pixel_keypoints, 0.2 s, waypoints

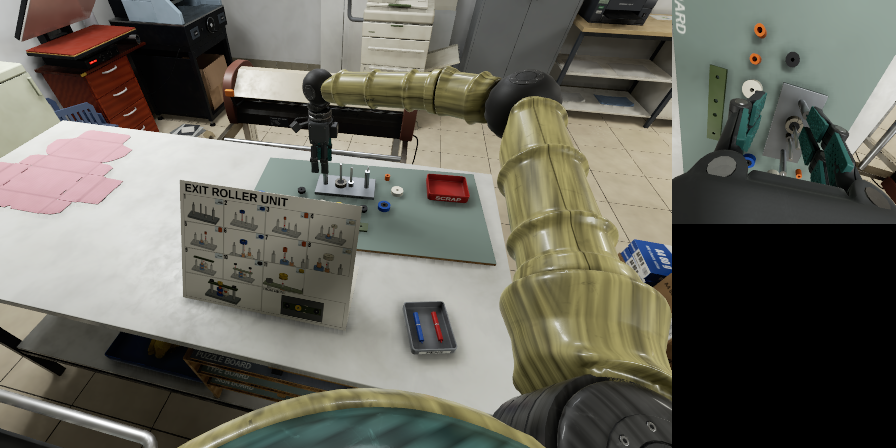R -44 -193 996, 0 70 72, 14 -71 69, 55. Base. Head -24 46. Camera 719, 0 -70 -72

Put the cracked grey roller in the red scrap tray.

R497348515495411514499391513 B500500500 E500500
